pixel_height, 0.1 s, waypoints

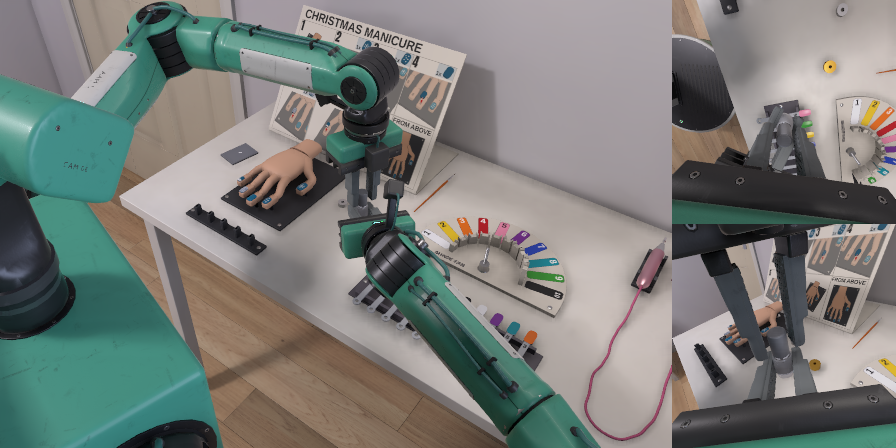R 42 645 755, -21 30 93, 97 0 23, 19. L 43 606 751, -1 100 0, 86 1 51, 25. Base. Camera 793, 0 67 75, 100 0 0

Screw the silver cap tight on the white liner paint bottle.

R360210147500500500495 L361193188500496500494 B500500500
